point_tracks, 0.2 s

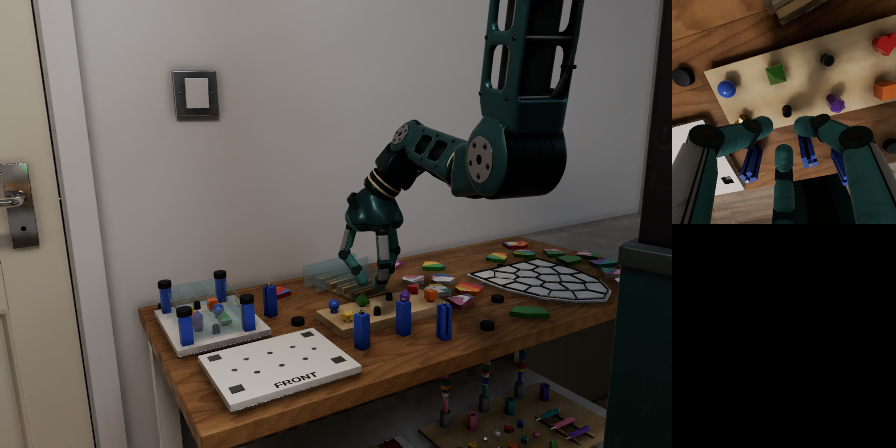R 68 96 914, 3 98 21, 96 4 -28, 24, tips 0 -21 152, 17 10 153, -17 10 153. Base. Camera 381, -3 -98 -22
0: (372.9, 210.4, 0.889)
1: (361.4, 276.8, 0.920)
2: (386.1, 278.5, 0.908)
3: (0.000, -0.021, 0.152)
4: (0.017, 0.010, 0.153)
5: (-0.017, 0.010, 0.153)
base: (0.000, 0.000, 0.000)

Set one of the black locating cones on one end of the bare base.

0: (372.9, 223.7, 0.893)
1: (361.4, 289.2, 0.926)
2: (386.4, 291.0, 0.913)
4: (0.018, 0.010, 0.153)
5: (-0.018, 0.010, 0.153)
